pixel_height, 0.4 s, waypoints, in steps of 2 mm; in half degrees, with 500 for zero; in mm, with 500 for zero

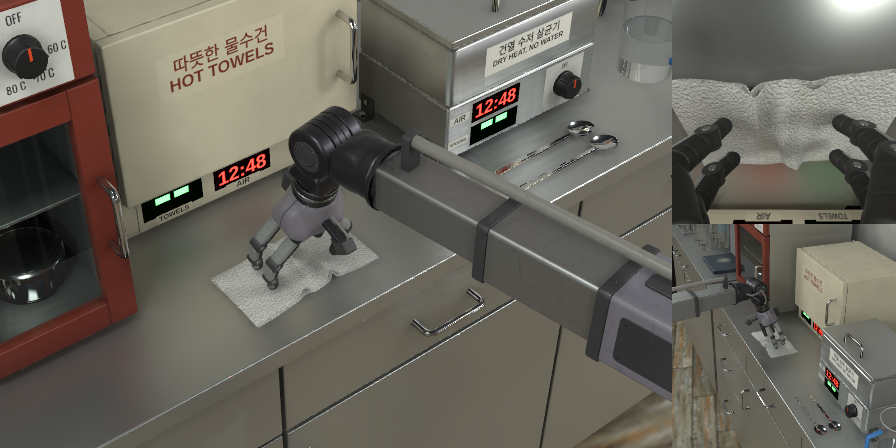R -63 1032 1159, -18 95 24, -78 1 -62, 91, tips 18 -55 147, 18 52 147, -18 52 147, -18 -52 147. Camera 1908, -1 64 76, 100 1 0

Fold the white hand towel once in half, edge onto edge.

R296260432474500480492t500501500i500500500m500500500r500500500
